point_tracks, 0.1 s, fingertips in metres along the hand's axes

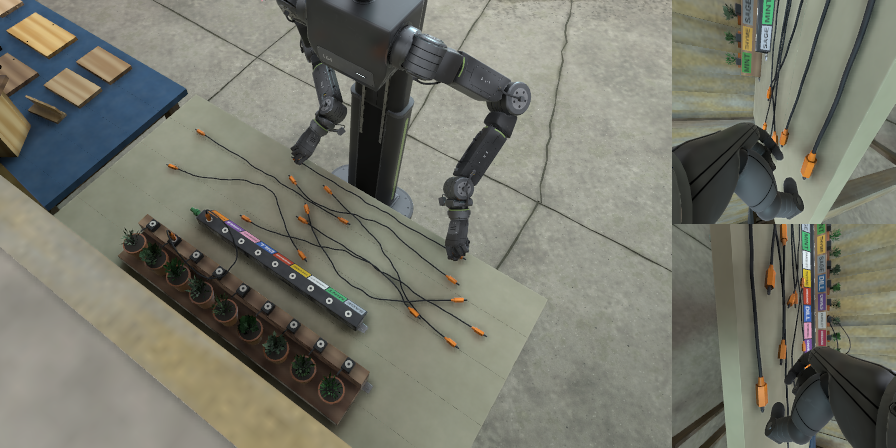R -132 -229 1611, -63 26 74, -23 84 -49, 15, tips 14 20 91, 14 59 92, 5 37 63, -8 34 56, -18 33 50. L 377 90 1429, 52 71 47, 59 -70 41, 15, tips 15 -20 90, 14 -59 91, 5 -36 62, -8 -34 56, -18 -33 50. Base. Camera 1314, 0 -50 -87
0: (317.1, 141.2, 1.523)
1: (297.1, 150.9, 1.620)
2: (294.3, 159.0, 1.603)
3 thumb: (0.014, 0.020, 0.091)
4 index: (0.014, 0.059, 0.092)
5 middle: (0.005, 0.037, 0.063)
6 ring: (-0.008, 0.034, 0.056)
7 little: (-0.018, 0.033, 0.050)
10: (445.1, 224.6, 1.372)
11: (464.4, 249.1, 1.436)
12: (458.8, 257.5, 1.422)
13 thumb: (0.015, -0.020, 0.090)
14 index: (0.014, -0.059, 0.091)
15 middle: (0.005, -0.036, 0.062)
16 ring: (-0.008, -0.034, 0.056)
17 little: (-0.018, -0.033, 0.050)
base: (0.000, 0.000, 0.000)

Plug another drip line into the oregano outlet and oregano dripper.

0: (316.5, 141.5, 1.523)
1: (296.6, 151.2, 1.620)
2: (293.8, 159.3, 1.603)
4 index: (0.014, 0.059, 0.091)
6 ring: (-0.009, 0.034, 0.056)
7 little: (-0.018, 0.032, 0.050)
10: (445.0, 224.5, 1.373)
11: (464.3, 248.9, 1.437)
12: (458.6, 257.5, 1.423)
13 thumb: (0.014, -0.020, 0.090)
16 ring: (-0.008, -0.034, 0.055)
17 little: (-0.017, -0.033, 0.050)
